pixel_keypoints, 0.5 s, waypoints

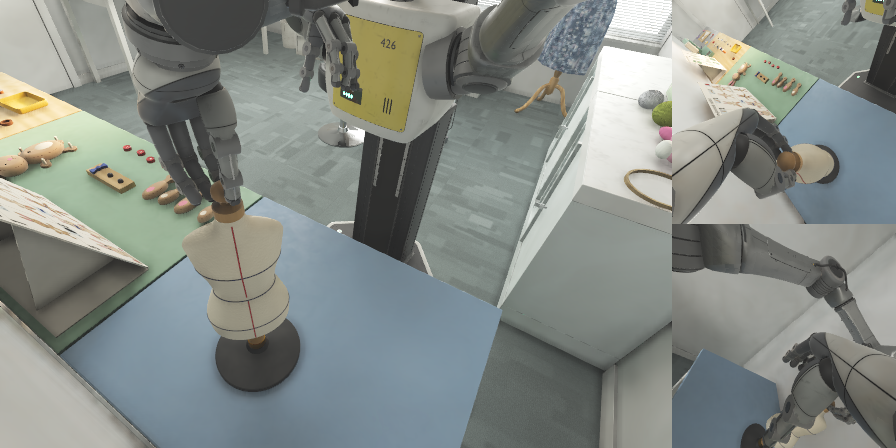R -15 -232 566, 2 94 33, 60 26 -76, 101, tips 9 -7 134, 25 110 135, 7 110 135, -11 110 131. L -121 -38 375, 18 86 47, 67 25 -70, 23, tips 16 -33 133, 25 -72 135, 6 -72 135, -11 -69 132. Base. Camera 602, 5 -73 -68

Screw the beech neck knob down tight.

R488161500t499500500i500500500m500500500r500500500 L392268523380451508396441493t500488497i499511497m500505498r500503500 B500500500
